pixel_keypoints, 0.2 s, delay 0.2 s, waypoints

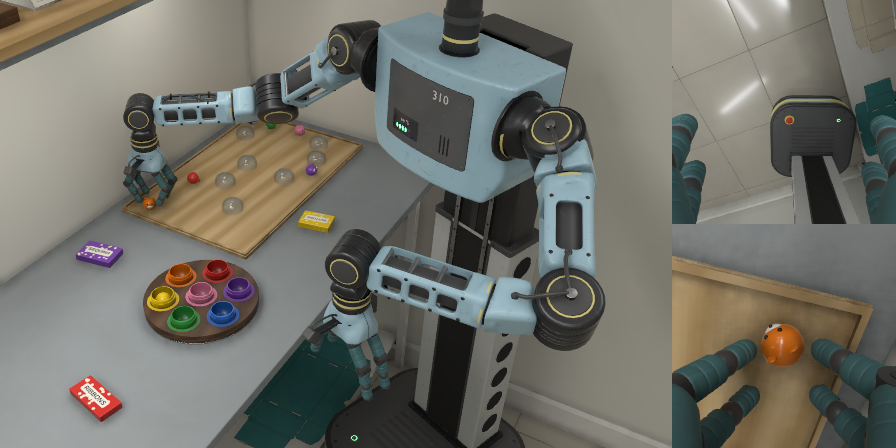R -438 -69 1796, -2 81 59, -96 -17 20, 35, tips 18 -26 131, 19 26 131, -19 26 131, -19 -26 131. L 22 228 1234, -2 80 59, -64 -47 61, 112, tips 19 66 131, 19 -66 131, -19 -66 131, -19 66 131. Base. Camera 1051, 2 -80 -59

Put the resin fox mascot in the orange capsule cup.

R311391500326457501309452499t500510500i500490500m500489500r500510500 L514625500487672500539741500 B500500500
